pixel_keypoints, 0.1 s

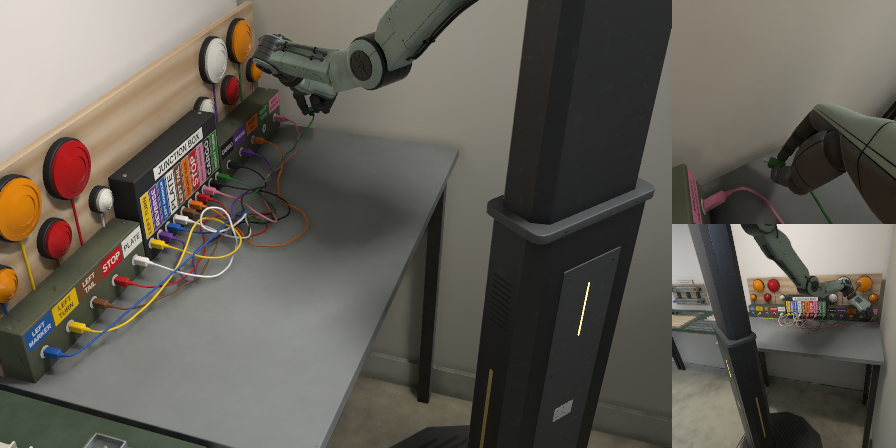R -61 -290 1931, -13 54 83, 95 -18 26, 1, tips 21 42 149, 21 70 150, 8 54 76, -13 52 67. Base. Camera 880, -1 -84 -54

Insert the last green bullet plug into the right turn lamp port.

R481275507472326506477324506t500510497i502491497m500500500r500500500 B500500500
